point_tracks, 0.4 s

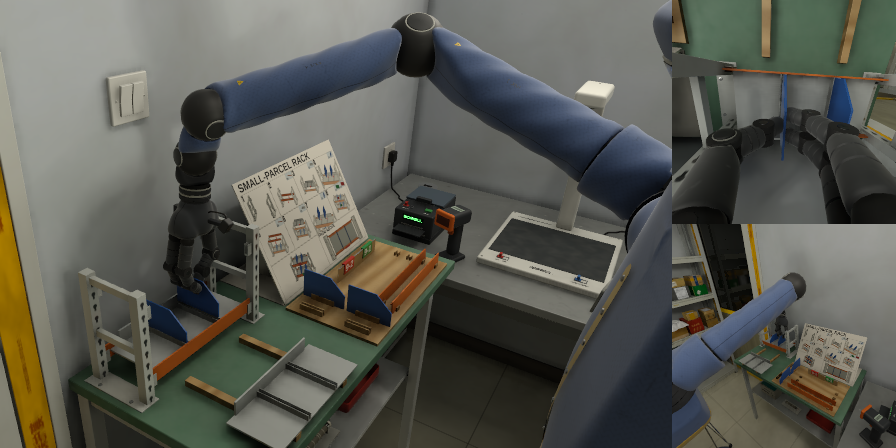R -288 114 1200, -10 92 38, -49 28 -82, 0, tips 0 -10 176, 15 9 178, -15 9 177. Base. Camera 769, 6 -90 -44
0: (193.7, 225.0, 1.154)
1: (196.4, 277.6, 1.208)
2: (189.6, 281.2, 1.191)
3: (0.000, -0.010, 0.176)
4: (0.015, 0.009, 0.178)
5: (-0.015, 0.009, 0.177)
base: (0.000, 0.000, 0.000)

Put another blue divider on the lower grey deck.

0: (193.9, 229.7, 1.159)
1: (196.5, 281.9, 1.212)
2: (189.7, 285.5, 1.196)
3: (0.000, 0.014, 0.162)
4: (0.015, -0.011, 0.168)
5: (-0.015, -0.009, 0.168)
